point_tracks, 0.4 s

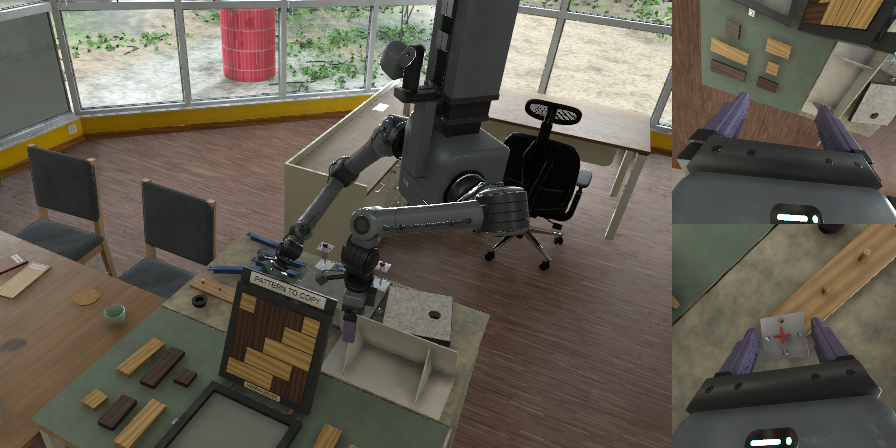R -282 262 2037, -57 81 16, -51 -49 71, 72. L 45 245 1343, -5 83 55, 28 -52 81, 94. Base. Camera 1413, 5 -83 -55
0: (277.3, 267.2, 2.018)
1: (264.9, 300.0, 2.004)
2: (254.8, 285.6, 2.069)
10: (356.9, 284.6, 1.277)
11: (358.7, 307.1, 1.389)
12: (347.2, 337.8, 1.297)
base: (0.000, 0.000, 0.000)

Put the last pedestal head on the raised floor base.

0: (277.3, 268.1, 2.019)
1: (262.7, 297.6, 2.020)
2: (256.9, 289.4, 2.057)
